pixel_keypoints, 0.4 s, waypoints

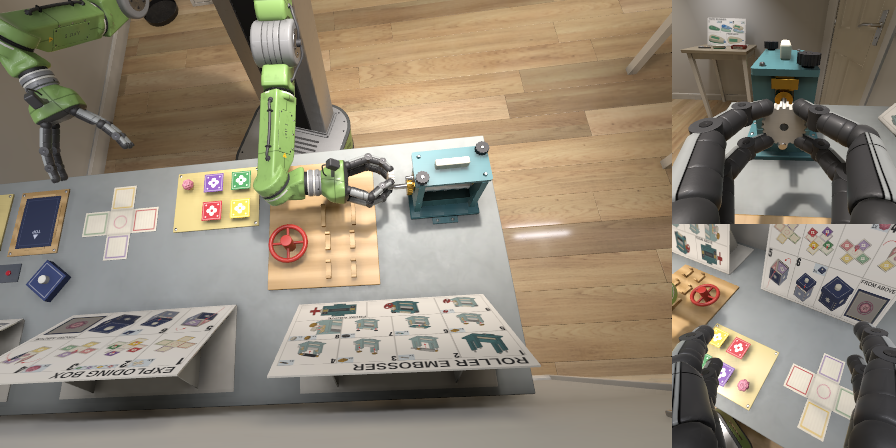R -504 -135 807, 43 85 30, -87 48 -11, 126, tips 18 -74 147, 18 74 147, -18 74 147, -18 -74 147. L 115 -99 875, 100 -4 2, 5 94 -34, 16, tips 20 15 144, 18 -17 145, -18 -17 145, -18 18 145. Base. Camera 918, -12 -33 -94

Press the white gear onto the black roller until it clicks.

R220320500290378500224426500r500500500 L509438512563437500562424494t497475486i503542473m503542472r503457470 B500500500
